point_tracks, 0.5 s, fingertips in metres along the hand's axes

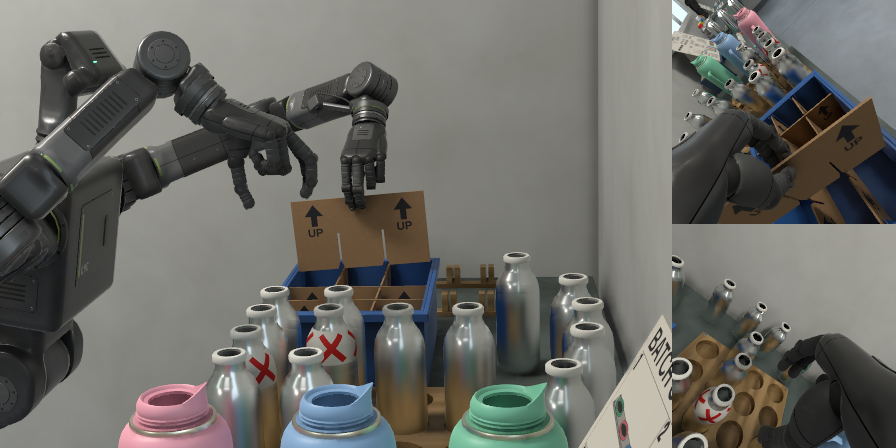R -78 -41 1455, 23 96 18, 97 -20 -17, 63, tips 15 8 124, 24 86 126, 6 86 125, -10 40 66, -21 39 59. L 38 -36 1920, 6 98 17, 23 -18 96, 0, tips 17 -45 121, 22 -59 123, 4 -57 121, -9 -33 67, -20 -33 62. Base. Camera 1384, -5 -98 -21
0: (253.7, 102.4, 1.433)
1: (245.4, 198.1, 1.462)
2: (306.1, 185.4, 1.447)
3 thumb: (0.015, 0.008, 0.124)
4 index: (0.024, 0.086, 0.126)
5 middle: (0.006, 0.086, 0.125)
6 ring: (-0.010, 0.040, 0.066)
7 little: (-0.021, 0.039, 0.059)
10: (353.0, 132.8, 1.900)
11: (358.0, 201.1, 1.929)
12: (355.6, 202.9, 1.910)
13 thumb: (0.017, -0.045, 0.121)
14 index: (0.022, -0.059, 0.123)
15 middle: (0.004, -0.057, 0.121)
16 ring: (-0.009, -0.033, 0.067)
17 little: (-0.020, -0.033, 0.062)
base: (0.000, 0.000, 0.000)

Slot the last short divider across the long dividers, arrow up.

0: (253.6, 102.4, 1.433)
1: (245.5, 198.0, 1.462)
2: (305.9, 185.3, 1.448)
3 thumb: (0.015, 0.007, 0.124)
4 index: (0.024, 0.085, 0.126)
5 middle: (0.006, 0.087, 0.125)
7 little: (-0.021, 0.039, 0.060)
10: (353.9, 144.2, 1.904)
11: (357.7, 212.1, 1.934)
12: (355.2, 214.0, 1.915)
13 thumb: (0.018, -0.055, 0.116)
14 index: (0.022, -0.053, 0.121)
15 middle: (0.005, -0.053, 0.119)
16 ring: (-0.010, -0.033, 0.068)
17 little: (-0.020, -0.034, 0.063)
